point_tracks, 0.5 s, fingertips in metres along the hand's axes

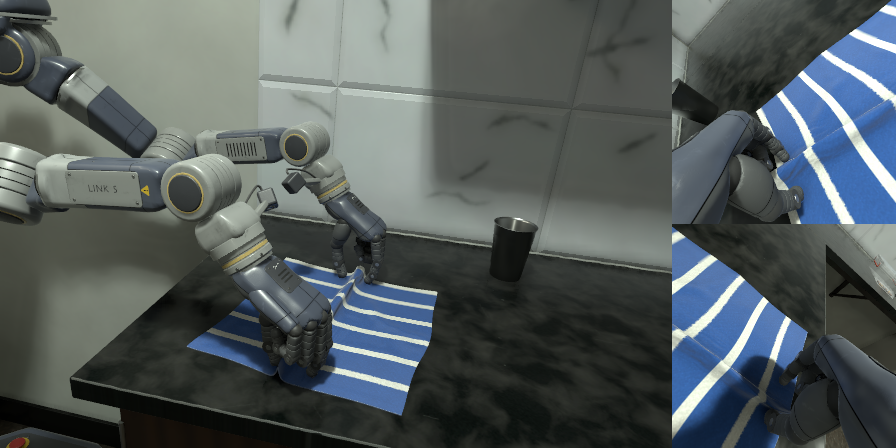R -49 167 570, -6 93 36, 94 18 -30, 19, tips 15 22 124, 15 69 126, 6 44 74, -10 40 66, -22 39 60. L 36 85 800, -7 93 36, -93 -19 31, 19, tips 15 -22 124, 15 -68 126, 6 -44 75, -10 -40 66, -21 -39 60. Camera 1219, 7 -93 -36
0: (298.1, 272.0, 0.527)
1: (280.1, 355.8, 0.576)
2: (309.4, 364.4, 0.564)
3 thumb: (0.015, 0.022, 0.124)
4 index: (0.015, 0.069, 0.126)
5 middle: (0.006, 0.044, 0.074)
6 ring: (-0.010, 0.040, 0.066)
7 little: (-0.022, 0.039, 0.060)
10: (362.1, 206.8, 0.757)
11: (345.1, 270.5, 0.806)
12: (366.8, 275.5, 0.794)
13 thumb: (0.015, -0.022, 0.124)
14 index: (0.015, -0.068, 0.126)
15 middle: (0.006, -0.044, 0.075)
16 ring: (-0.010, -0.040, 0.066)
17 little: (-0.021, -0.039, 0.060)

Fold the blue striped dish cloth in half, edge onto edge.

0: (297.4, 274.8, 0.529)
1: (283.6, 359.4, 0.576)
2: (303.1, 365.3, 0.568)
3 thumb: (0.015, 0.030, 0.124)
4 index: (0.015, 0.056, 0.125)
7 little: (-0.021, 0.039, 0.060)
10: (361.9, 209.2, 0.759)
11: (348.2, 273.3, 0.806)
12: (362.6, 276.8, 0.798)
13 thumb: (0.015, -0.030, 0.124)
14 index: (0.016, -0.057, 0.126)
16 ring: (-0.010, -0.040, 0.065)
17 little: (-0.021, -0.039, 0.059)
